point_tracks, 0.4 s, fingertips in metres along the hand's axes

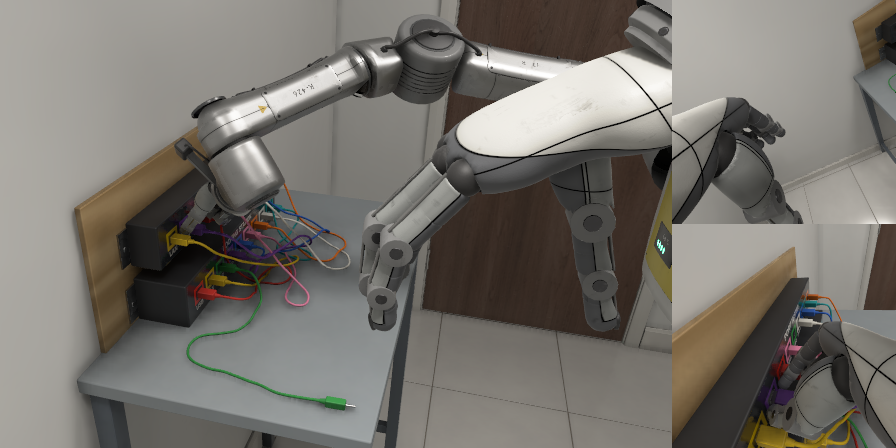R -231 -2 948, -66 58 48, 26 -42 87, 11, tips 16 32 134, 16 70 135, 7 48 67, -11 47 60. L 90 40 342, -3 89 46, 100 7 -6, 104, tips 9 10 133, 25 -112 135, 6 -113 135, -11 -113 131. Base. Camera 585, 4 -89 -46
0: (234.6, 176.2, 0.891)
1: (186.5, 226.2, 0.935)
2: (195.5, 218.0, 0.962)
3 thumb: (0.016, 0.032, 0.134)
4 index: (0.016, 0.070, 0.135)
5 middle: (0.007, 0.048, 0.067)
6 ring: (-0.011, 0.047, 0.060)
10: (529.0, 86.8, 0.287)
11: (600.2, 300.9, 0.338)
12: (384.2, 284.8, 0.346)
13 thumb: (0.009, 0.010, 0.133)
14 index: (0.025, -0.112, 0.135)
15 middle: (0.006, -0.113, 0.135)
16 ring: (-0.011, -0.113, 0.131)
base: (0.000, 0.000, 0.000)

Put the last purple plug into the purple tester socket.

0: (238.8, 175.2, 0.889)
1: (192.3, 227.1, 0.933)
2: (201.2, 218.6, 0.960)
3 thumb: (0.016, 0.031, 0.134)
4 index: (0.017, 0.070, 0.135)
5 middle: (0.006, 0.047, 0.075)
6 ring: (-0.011, 0.043, 0.070)
